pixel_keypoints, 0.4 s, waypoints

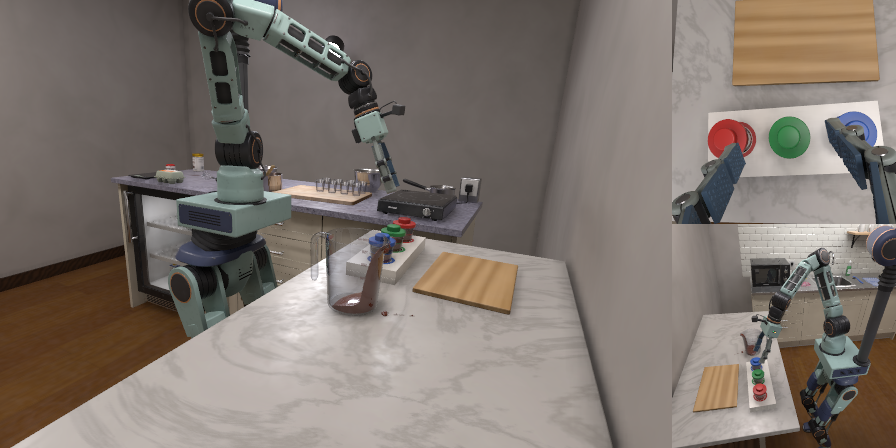R 145 -106 984, 35 93 14, -24 23 -94, 85. Base. Camera 351, 4 -97 -25

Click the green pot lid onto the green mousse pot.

R538365497555428498551435498 B500500500
